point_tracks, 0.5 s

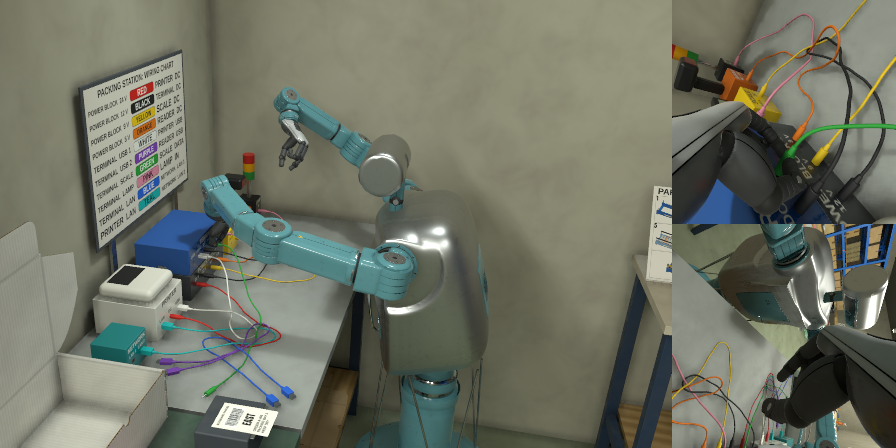R -152 -185 2133, -41 91 -8, 75 29 -59, 15, tips 15 26 124, 15 68 125, 6 44 74. L -360 66 2011, -36 89 26, -23 19 -95, 0, tips 22 -36 106, 19 -56 109, 7 -45 63. Base. Camera 974, 4 -92 -40
0: (302.1, 129.2, 2.143)
1: (282.2, 162.4, 2.144)
2: (290.1, 165.1, 2.123)
3: (0.015, 0.026, 0.124)
4: (0.015, 0.068, 0.125)
5: (0.006, 0.044, 0.074)
10: (225.7, 208.8, 1.979)
11: (211.1, 246.3, 2.002)
12: (213.9, 244.8, 2.021)
13: (0.022, -0.036, 0.106)
14: (0.019, -0.056, 0.109)
15: (0.007, -0.045, 0.063)
base: (0.000, 0.000, 0.000)

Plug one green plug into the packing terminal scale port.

0: (301.7, 129.4, 2.144)
1: (281.7, 162.6, 2.145)
2: (289.7, 165.3, 2.124)
4: (0.015, 0.067, 0.125)
10: (227.3, 202.6, 1.971)
11: (212.3, 240.6, 1.990)
12: (215.8, 238.6, 2.015)
13: (0.022, -0.030, 0.107)
14: (0.018, -0.062, 0.108)
